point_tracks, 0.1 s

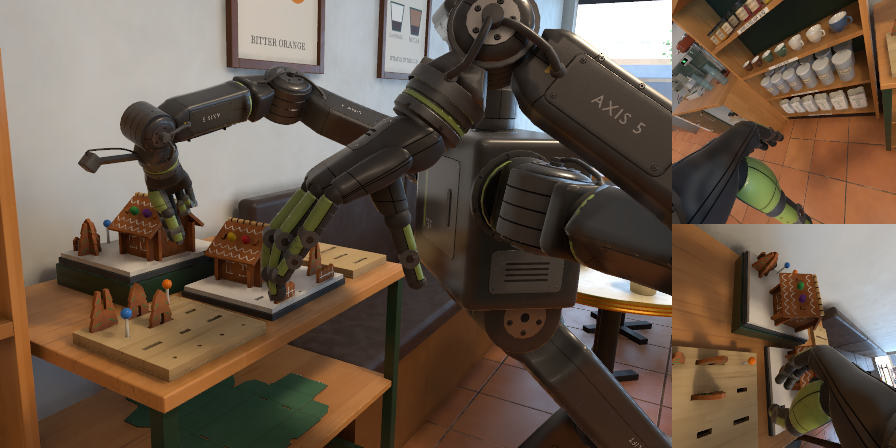R -287 20 1046, 28 93 24, -33 -15 93, 26, tips 15 26 124, 24 67 126, 7 68 125, -10 40 66, -22 39 59. L 10 45 488, -2 97 22, 99 -1 13, 96, tips 15 12 123, 21 -106 124, 4 -106 125, -13 -107 122, -28 -104 102. Base. Camera 1236, 2 -97 -22
0: (152.5, 170.6, 1.017)
1: (176.8, 236.0, 1.024)
2: (175.0, 231.8, 1.067)
3: (0.015, 0.026, 0.124)
4: (0.024, 0.067, 0.126)
5: (0.007, 0.068, 0.125)
6: (-0.010, 0.040, 0.066)
7: (-0.022, 0.039, 0.059)
10: (350.9, 132.3, 0.461)
11: (413.7, 274.8, 0.496)
12: (277.6, 277.5, 0.480)
13: (0.015, 0.012, 0.123)
14: (0.021, -0.106, 0.124)
15: (0.004, -0.106, 0.125)
16: (-0.013, -0.107, 0.122)
17: (-0.028, -0.104, 0.102)
base: (0.000, 0.000, 0.000)

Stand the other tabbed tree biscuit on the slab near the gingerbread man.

0: (122.3, 179.3, 0.977)
1: (149.7, 246.0, 1.001)
2: (140.0, 241.3, 1.036)
4: (0.024, 0.068, 0.125)
7: (-0.021, 0.039, 0.059)
10: (351.1, 132.7, 0.461)
11: (413.9, 275.2, 0.496)
12: (277.8, 277.9, 0.480)
